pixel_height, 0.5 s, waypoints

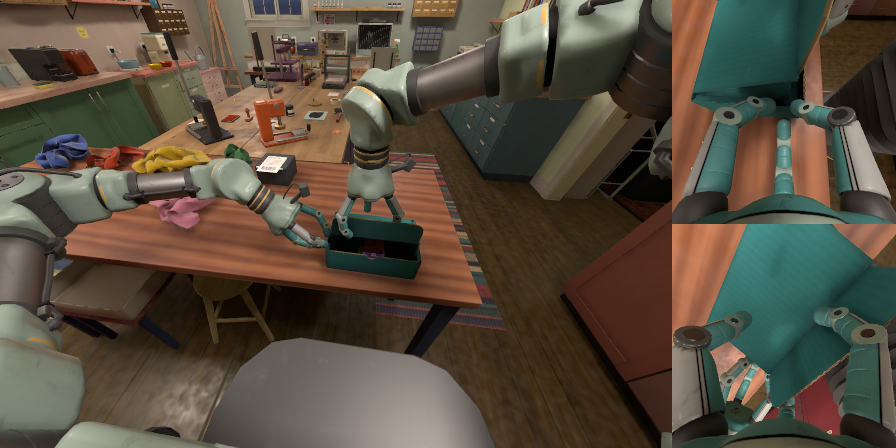R 73 333 367, 8 100 4, -6 4 -100, 83, tips 0 -48 146, 43 20 147, -42 32 146. L -35 394 370, 75 66 -8, 23 -38 -90, 21, tips 0 17 146, 17 -10 147, -15 -9 146. Base. Camera 470, 0 68 73, 100 0 0

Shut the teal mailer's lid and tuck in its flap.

R367236096517506506484t500500500i497513499m503481500 L321243064500501502502t500505503i499500500m500500500 B500500500
